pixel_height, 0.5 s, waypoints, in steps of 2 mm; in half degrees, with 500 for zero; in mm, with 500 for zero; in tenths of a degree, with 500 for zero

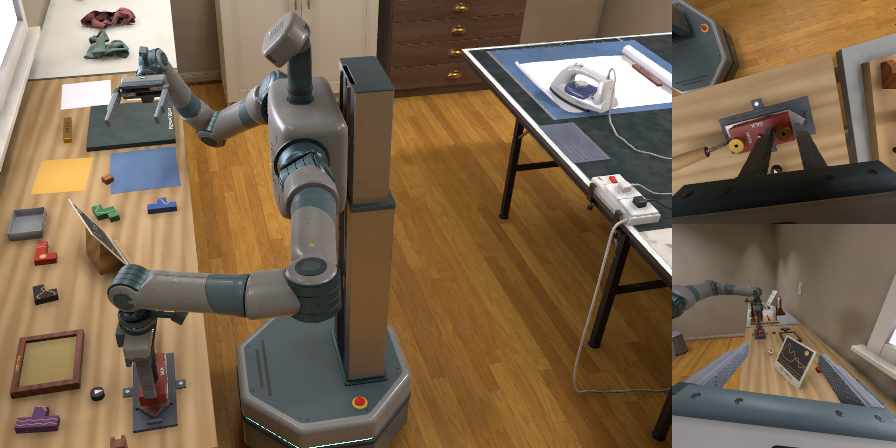R -548 934 1790, -5 23 -97, -99 11 8, 128. L -372 1147 1032, 0 100 0, 10 0 -99, 39. Base. Camera 2016, 0 58 81, 100 -1 0

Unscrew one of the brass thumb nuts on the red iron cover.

R132118541500500500500 L150383433500501500476 B500500500
